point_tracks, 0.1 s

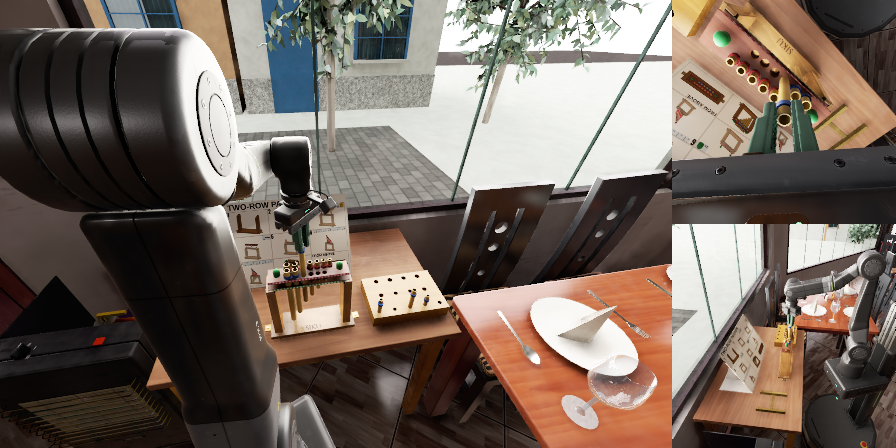R -84 49 655, 0 81 58, -54 49 -69, 13. Base. Camera 766, 0 -81 -59
0: (297.0, 201.2, 0.585)
1: (305.2, 239.4, 0.667)
2: (296.7, 246.8, 0.644)
base: (0.000, 0.000, 0.000)

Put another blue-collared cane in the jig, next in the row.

0: (297.1, 206.1, 0.592)
1: (304.6, 243.8, 0.672)
2: (297.5, 250.2, 0.653)
